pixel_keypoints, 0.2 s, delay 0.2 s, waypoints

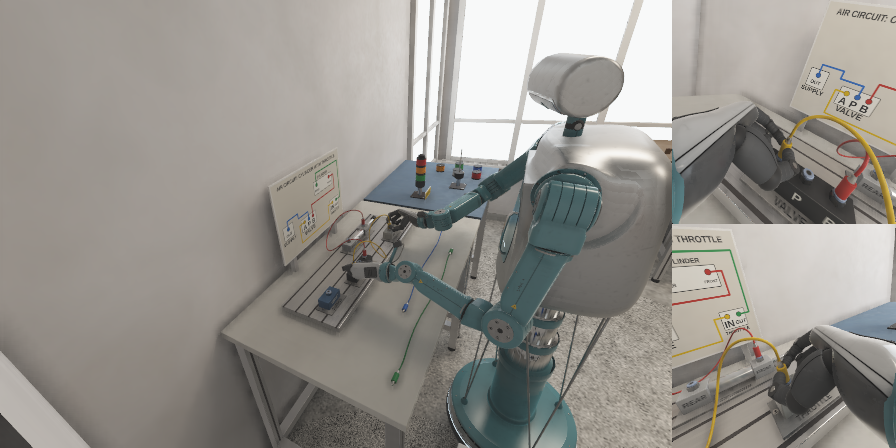R 213 10 1290, -81 52 27, -17 -65 74, 2, tips 20 34 107, 20 57 108, 6 45 63. L 57 145 1082, -31 0 95, 94 -13 31, 2, tips 19 -34 107, 18 -57 108, 7 -45 63. Base. Camera 1589, -9 -87 -49

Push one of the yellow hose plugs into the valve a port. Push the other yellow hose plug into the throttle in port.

R575479501551503504549500497t500516490i501486492m500499501 L529568499516560497513560500t498485491i503515490m500500500 B501500500
